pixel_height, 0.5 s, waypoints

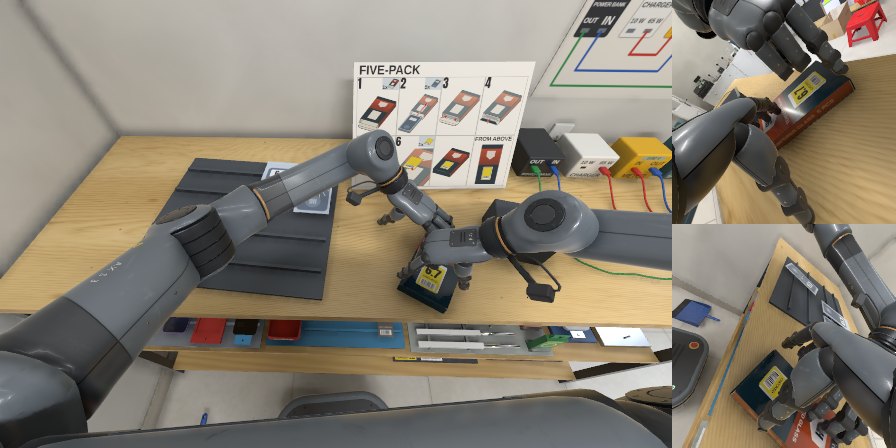R 185 476 236, 0 100 0, -95 0 30, 70, tips 17 -13 122, 29 103 124, 6 44 75, -13 40 66. L 173 510 358, 12 99 3, -85 9 52, 96, tips 17 28 114, 31 -121 114, 6 -123 115, -20 -122 112. Base. Head -4 53. Camera 534, 0 80 61, 100 0 0

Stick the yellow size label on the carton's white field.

R431277052500516500476t500515502i498480493m500500500r500500499 L410235019501500502500t500500500i500501500m500504502r500500500 B500500500
